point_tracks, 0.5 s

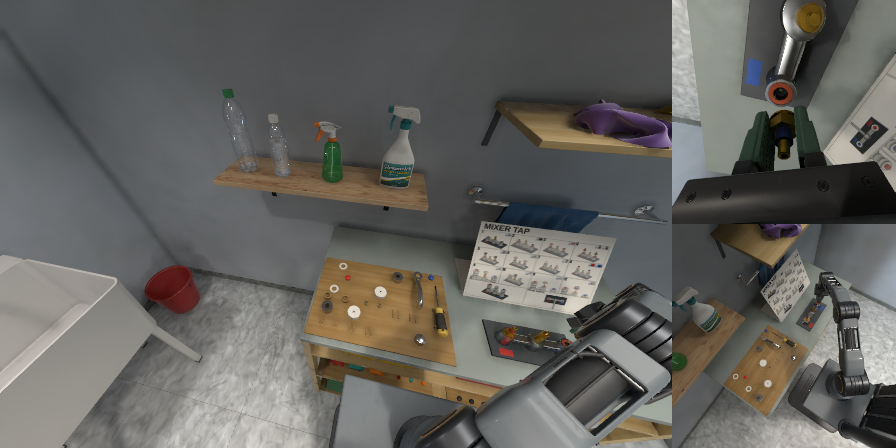R 728 325 658, 0 74 68, -25 -66 71, 23. Base. Camera 808, 0 -74 -68
0: (618.0, 315.1, 0.577)
1: (590.8, 341.4, 0.642)
2: (575.5, 326.6, 0.673)
base: (0.000, 0.000, 0.000)

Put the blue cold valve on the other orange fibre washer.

0: (613.2, 318.6, 0.586)
1: (584.8, 342.4, 0.655)
2: (573.5, 331.1, 0.679)
